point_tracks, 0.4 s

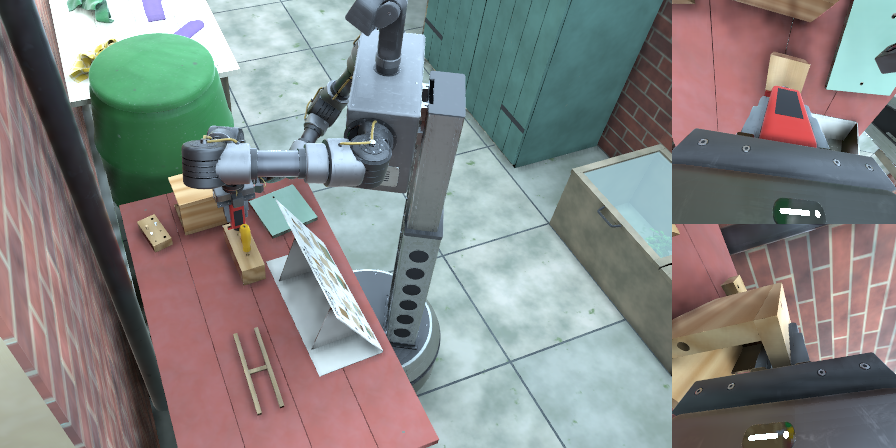R -391 -116 1999, -91 28 -30, 4 -66 -75, 15. L -293 -27 1891, -4 66 75, 92 -28 29, 42. Base. Camera 1576, 4 -66 -75
0: (246.1, 175.4, 2.034)
1: (210.0, 189.5, 2.012)
2: (208.8, 181.6, 1.986)
10: (232.1, 185.1, 1.801)
11: (245.5, 211.0, 1.900)
12: (225.3, 216.7, 1.882)
base: (0.000, 0.000, 0.000)

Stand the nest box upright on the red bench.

0: (246.2, 175.4, 2.034)
1: (209.8, 187.8, 2.006)
2: (209.1, 183.3, 1.991)
10: (232.5, 185.1, 1.802)
11: (250.2, 209.7, 1.905)
12: (220.9, 218.0, 1.879)
